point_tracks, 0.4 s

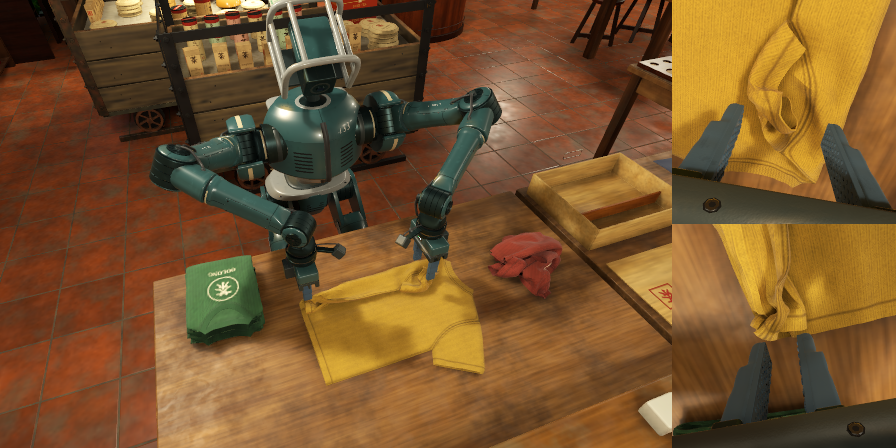R -74 162 1027, 2 73 69, 30 65 -70, 22. L 225 106 1081, 2 74 68, -33 -63 70, 61. Base. Camera 1691, -2 -73 -68
0: (301.2, 256.4, 0.945)
1: (302.8, 283.2, 1.042)
2: (307.0, 296.2, 1.012)
10: (428.9, 230.4, 1.000)
11: (415.6, 253.5, 1.109)
12: (430.4, 275.7, 1.052)
base: (0.000, 0.000, 0.000)

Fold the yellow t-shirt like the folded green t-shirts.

0: (301.9, 264.5, 0.963)
1: (303.3, 290.0, 1.060)
2: (307.5, 303.0, 1.031)
10: (427.6, 238.3, 1.018)
11: (414.7, 260.2, 1.128)
12: (429.1, 282.4, 1.071)
